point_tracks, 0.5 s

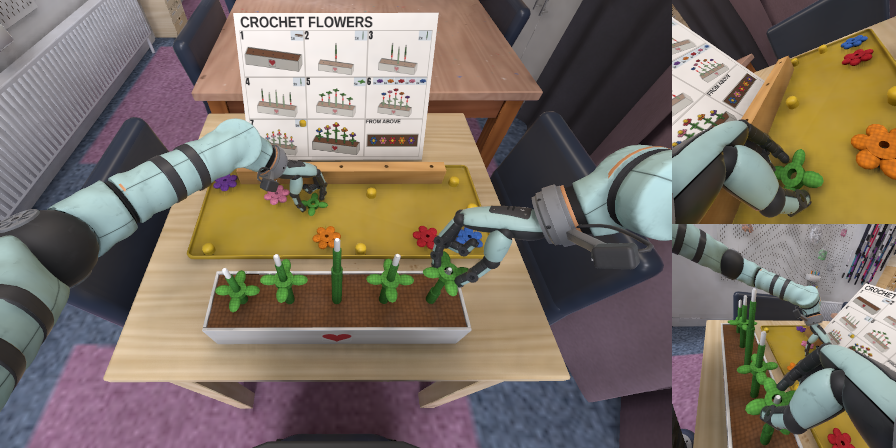R 146 58 392, -37 80 47, -72 -57 39, 12, tips 14 22 105, 12 56 105, 6 37 56. L -51 -48 659, 17 74 65, -78 51 -37, 23, tips 13 -15 104, 13 -63 105, 5 -36 63. Base. Head 0 40. Camera 1254, 0 -58 -81
0: (509.0, 188.1, 0.336)
1: (460.2, 276.2, 0.386)
2: (438.4, 260.6, 0.399)
3: (0.014, 0.022, 0.105)
4: (0.012, 0.056, 0.105)
5: (0.006, 0.037, 0.056)
10: (297.3, 150.5, 0.580)
11: (303.3, 205.3, 0.651)
12: (319.4, 195.7, 0.667)
13: (0.013, -0.015, 0.104)
14: (0.013, -0.063, 0.105)
15: (0.005, -0.036, 0.063)
base: (0.000, 0.000, 0.000)
head: (-0.001, 0.698)

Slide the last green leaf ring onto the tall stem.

0: (491.2, 214.4, 0.374)
1: (445.1, 288.7, 0.427)
2: (432.9, 279.5, 0.435)
3: (0.014, 0.027, 0.104)
4: (0.013, 0.052, 0.104)
10: (297.7, 151.2, 0.581)
11: (303.6, 205.9, 0.651)
12: (319.8, 196.3, 0.667)
13: (0.013, -0.014, 0.104)
14: (0.013, -0.064, 0.105)
15: (0.005, -0.037, 0.063)
